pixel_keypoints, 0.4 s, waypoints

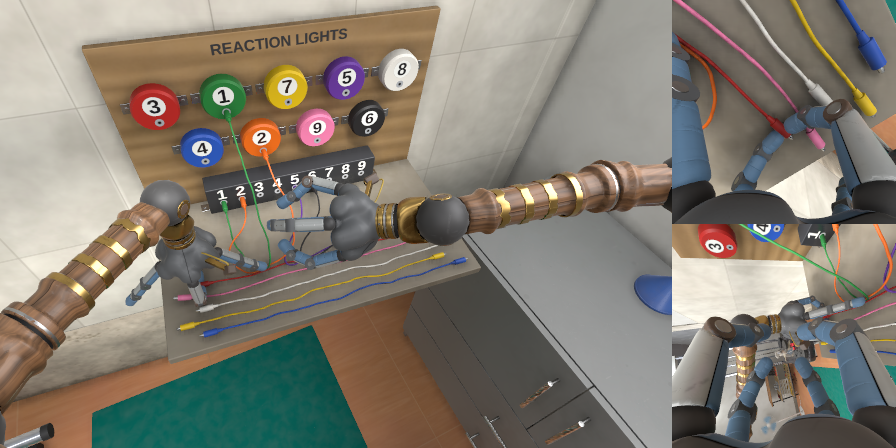R -91 0 758, -93 2 38, 4 100 3, 55, tips 0 -37 179, 37 0 179, 0 37 179, -37 0 179. L -310 143 935, -3 64 77, 33 73 -59, 9, tips 0 14 163, 145 0 159, 0 -14 163, -146 0 158. Base. Camera 821, 4 -64 -77

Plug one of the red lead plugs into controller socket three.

R510497501449467501451531501t500500500i500500500m500500500r500500500 L352547499365597502364586496t500491494i490500508m500513491r512500510 B501500500
